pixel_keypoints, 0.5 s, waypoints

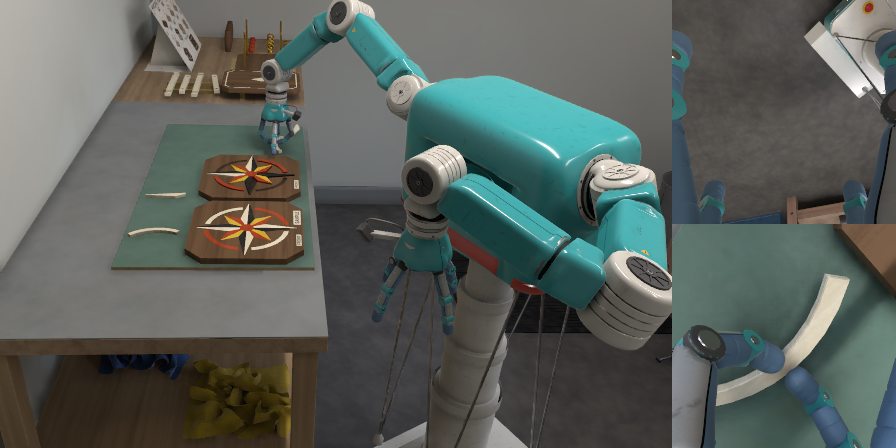R -176 -234 1918, -5 90 44, -100 -4 -4, 6, tips 0 -9 112, 90 0 114, 0 11 112, -89 0 114. L 123 117 1002, -5 86 50, -54 -44 71, 126, tips 0 73 123, 73 0 123, 0 -73 123, -73 0 123. Base. Camera 793, 5 -86 -50

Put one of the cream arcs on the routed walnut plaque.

R439313481442374482436374480t500503498i495500503m500496497r499500500 L588512500 B500500500
